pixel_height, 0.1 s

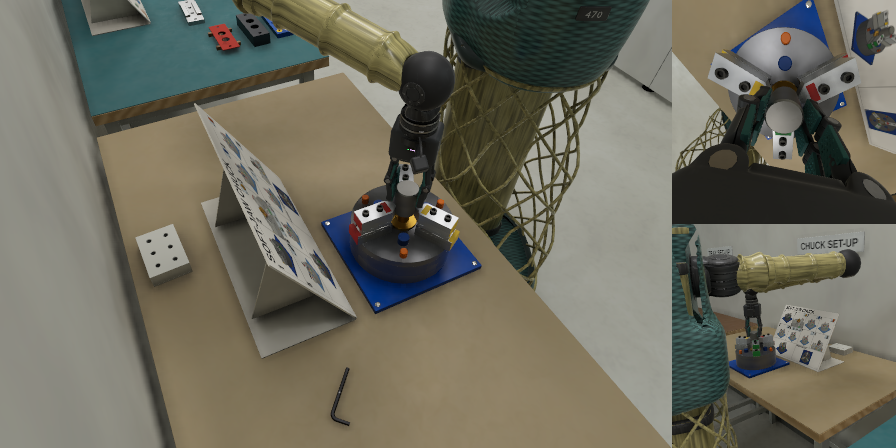R 140 655 646, 0 100 -1, -94 0 33, 43. Base. Camera 832, 1 76 65, 100 -1 0

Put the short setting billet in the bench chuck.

R407189175500500500490 B500500500
